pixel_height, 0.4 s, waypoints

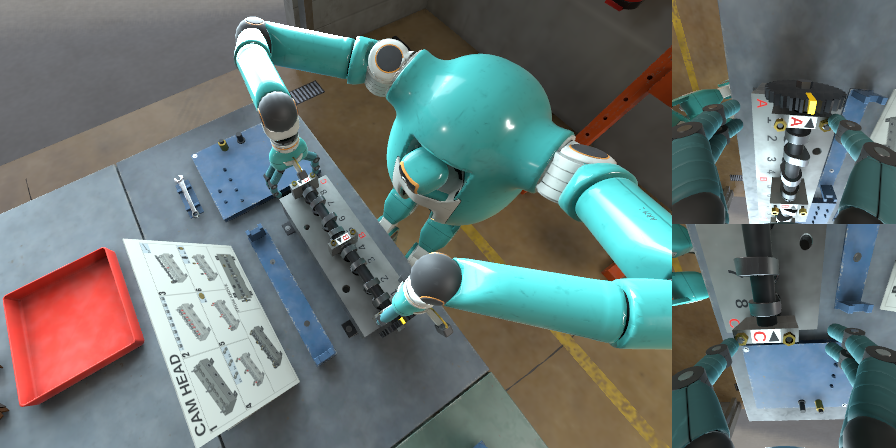R -112 663 424, 0 100 1, -85 0 -53, 98, tips 0 -60 145, 12 56 147, -12 55 146. L 138 663 107, 0 100 0, -84 0 -54, 97, tips 0 59 145, 12 -56 147, -12 -55 146. Base. Camera 822, -1 91 41, 100 1 0

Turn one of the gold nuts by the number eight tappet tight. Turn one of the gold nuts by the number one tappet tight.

R301179158499501500496t500504501i500500500m500500500 L393305158501501500497t500497500i500500500m500500500 B500500500
